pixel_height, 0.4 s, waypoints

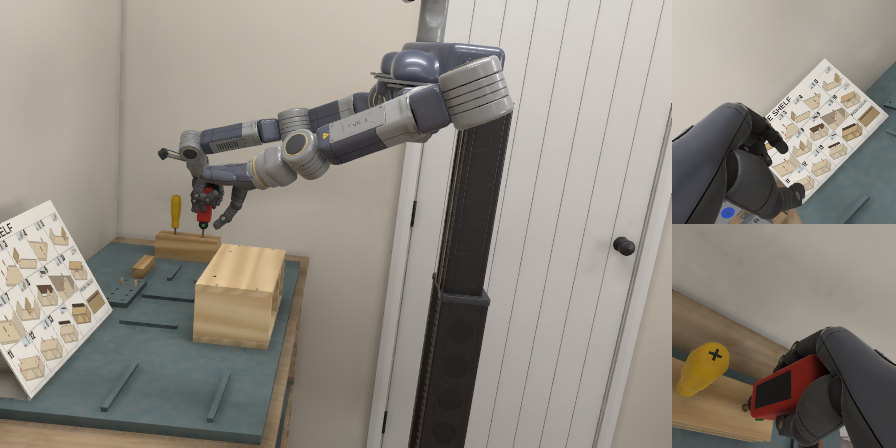R -360 487 1939, 4 100 3, 22 -4 97, 35, tips 0 21 123, 23 67 126, 5 74 128, -12 66 122, -28 62 109. L -207 306 1162, -40 91 13, 85 42 -32, 22, tips 15 -21 124, 15 -73 125, 7 -43 74, -10 -40 66, -21 -39 59. Base. Camera 678, 3 25 97, 99 -10 0

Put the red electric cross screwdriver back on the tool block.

R202207187499500499485t506521496i498487496m500489497r500501500l500500500 L207213372500500500501t500500500i500500500m500500500r500500499l500500500 B500500500
